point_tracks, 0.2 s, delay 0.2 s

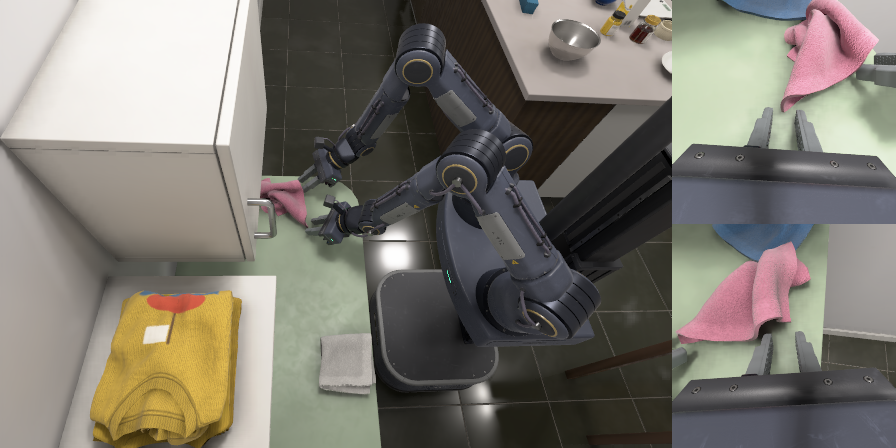R -98 -121 1129, -74 49 46, -25 -84 49, 28. L -65 7 1057, -71 11 70, 38 -77 51, 27. Base. Camera 1735, 9 -51 -85
0: (332.2, 160.5, 1.074)
1: (304.4, 189.1, 1.117)
2: (301.2, 176.7, 1.140)
10: (342.8, 220.9, 0.974)
11: (315.5, 219.2, 1.070)
12: (308.6, 232.1, 1.045)
base: (0.000, 0.000, 0.000)

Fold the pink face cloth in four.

0: (324.0, 162.6, 1.071)
1: (296.5, 191.2, 1.114)
2: (293.4, 178.8, 1.138)
10: (336.9, 219.4, 0.978)
11: (310.3, 217.7, 1.074)
12: (303.3, 230.6, 1.050)
